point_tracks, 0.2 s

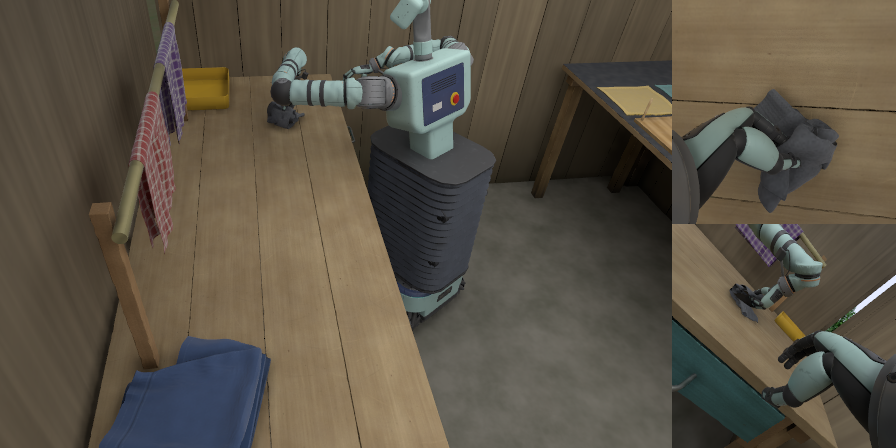R 66 -592 2256, -45 72 53, -88 -25 -40, 40, tips 13 13 104, 18 66 105, 4 66 105. L -201 -455 2108, -44 88 -16, -28 -31 -91, 4, tips 12 -24 106, 18 -40 105, 3 -41 105. Base. Camera 1893, 4 -75 -66
0: (363.6, 60.7, 2.192)
1: (356.4, 87.8, 2.268)
2: (344.2, 82.8, 2.244)
3: (0.013, 0.013, 0.104)
4: (0.018, 0.066, 0.105)
5: (0.004, 0.066, 0.105)
10: (298.6, 84.8, 2.128)
11: (284.0, 108.3, 2.097)
12: (286.2, 111.4, 2.119)
13: (0.012, -0.024, 0.106)
14: (0.018, -0.040, 0.105)
15: (0.003, -0.041, 0.105)
base: (0.000, 0.000, 0.000)

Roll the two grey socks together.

0: (363.6, 60.7, 2.192)
1: (356.4, 87.9, 2.268)
2: (344.2, 82.8, 2.244)
3: (0.013, 0.012, 0.105)
5: (0.004, 0.066, 0.106)
10: (300.8, 86.3, 2.146)
11: (285.8, 108.5, 2.109)
12: (287.4, 111.3, 2.127)
13: (0.019, -0.068, 0.082)
14: (0.014, -0.015, 0.088)
15: (0.005, -0.027, 0.097)
